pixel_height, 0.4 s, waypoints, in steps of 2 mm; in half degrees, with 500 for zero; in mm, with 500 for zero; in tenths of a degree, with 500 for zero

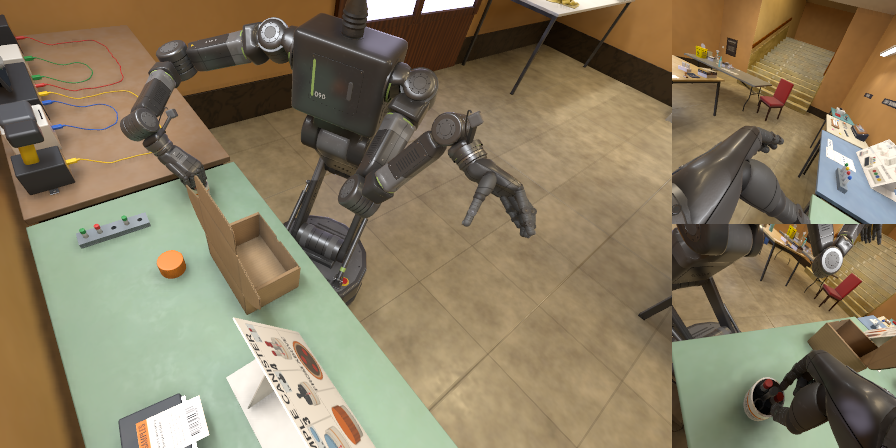R -329 783 786, 3 99 10, 95 0 -32, 11, tips 15 29 124, 15 65 126, 7 44 71, -10 41 64, -22 40 56. L 383 464 431, -10 51 -85, -98 12 19, 96, tips 15 12 123, 21 -106 124, 4 -106 125, -13 -107 122, -28 -104 102. Base. Camera 1648, 11 76 65, 99 -14 0

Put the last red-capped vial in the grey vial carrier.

R184176450500516500501t500500500i500500500m499500503r500500503l501500503 L497224592500500500500 B500500500
